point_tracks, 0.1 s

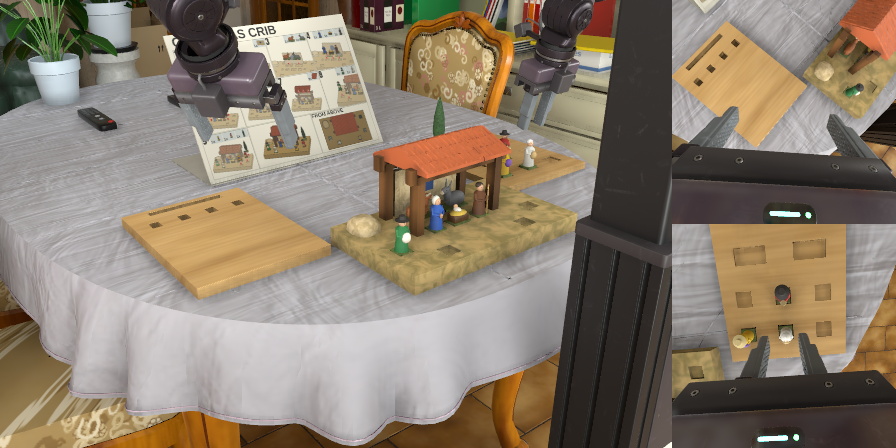R 369 -195 1305, -12 80 59, 82 -26 51, 35. L -115 -116 888, 20 56 80, 94 12 -32, 110. Base. Camera 1252, -2 -91 -42
0: (550.4, 59.7, 1.233)
1: (521.0, 122.0, 1.290)
2: (540.7, 116.7, 1.319)
10: (213.2, 62.6, 0.792)
11: (292.1, 136.3, 0.868)
12: (200.9, 128.5, 0.909)
base: (0.000, 0.000, 0.000)

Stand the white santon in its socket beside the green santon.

0: (549.9, 67.7, 1.241)
1: (520.6, 129.2, 1.298)
2: (540.3, 123.8, 1.327)
10: (213.0, 62.8, 0.791)
11: (292.0, 136.4, 0.867)
12: (200.8, 128.7, 0.909)
